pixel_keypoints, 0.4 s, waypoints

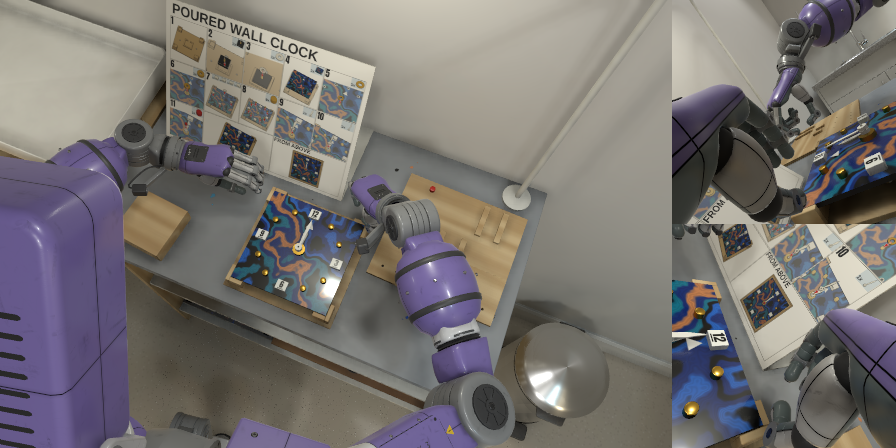R 50 -22 1056, -8 34 94, -39 -88 28, 11, tips 17 28 107, 17 65 108, 6 43 74, -10 40 66. L -172 -71 1050, 63 40 67, -76 13 64, 30, tips 15 -24 124, 21 -70 126, 4 -69 126, -12 -70 122. Base. Camera 1033, 0 -38 -92

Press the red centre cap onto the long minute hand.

R589404524579455521578434522t500500500i500500500m500500500r500500500 L363401500t500501500i500500499m500501500r500501500 B500500500
